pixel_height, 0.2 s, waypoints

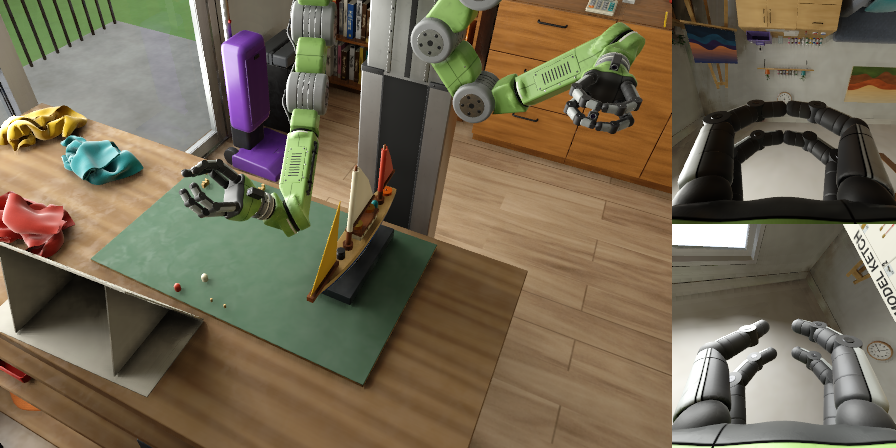R -269 654 800, -71 -63 -31, 1 44 -90, 24, tips 18 -23 146, 18 17 145, -18 17 146, -18 -17 145. L 445 495 780, -45 8 -89, 89 1 -45, 0, tips 19 8 130, 18 -5 130, -18 -6 130, -18 6 130. Base. Camera 935, 1 69 72, 100 -1 0

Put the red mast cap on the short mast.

R182201242502507461501t500502501i500504501m500504501r500496501 L596118439500500500501t500498500i500502499m500502499r500497499 B500500500
